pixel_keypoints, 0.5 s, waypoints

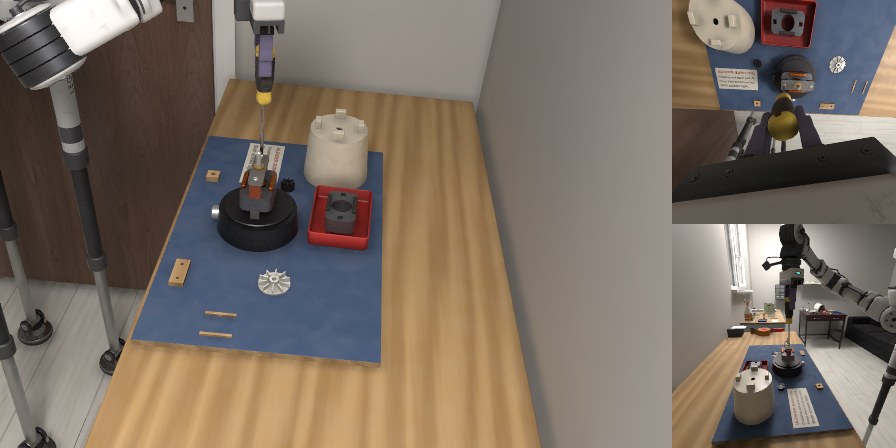R -118 -260 1147, -8 79 61, 22 61 -76, 32. Base. Camera 827, 8 -79 -61

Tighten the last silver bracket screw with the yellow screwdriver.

R429159502439263494417271510 B500500500
